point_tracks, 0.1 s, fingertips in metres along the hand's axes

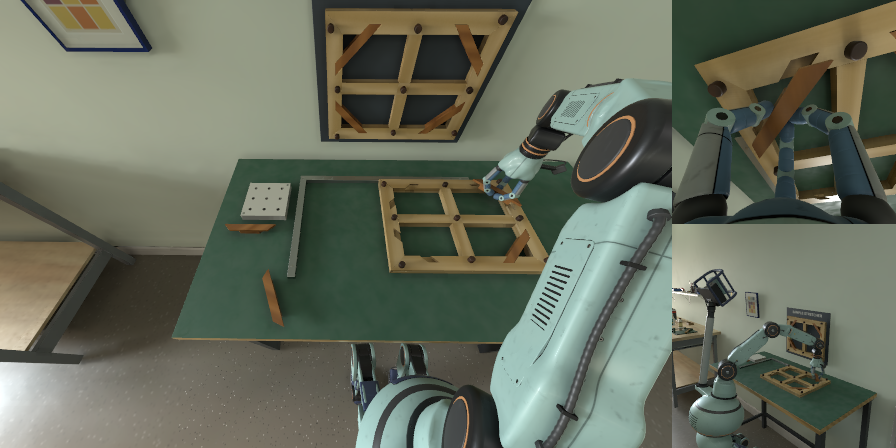R 487 -96 683, -1 56 83, -71 58 -40, 15, tips 0 -22 146, 9 9 142, -8 9 142. Base. Camera 560, 0 -55 -83
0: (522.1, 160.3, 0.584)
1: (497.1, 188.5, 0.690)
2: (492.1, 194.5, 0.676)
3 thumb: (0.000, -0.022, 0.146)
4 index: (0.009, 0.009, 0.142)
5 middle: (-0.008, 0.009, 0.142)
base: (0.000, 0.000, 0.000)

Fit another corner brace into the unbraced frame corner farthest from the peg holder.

0: (521.6, 160.4, 0.588)
1: (495.5, 190.0, 0.691)
2: (492.7, 193.4, 0.682)
3 thumb: (0.000, -0.011, 0.142)
4 index: (0.006, 0.003, 0.140)
5 middle: (-0.006, 0.003, 0.140)
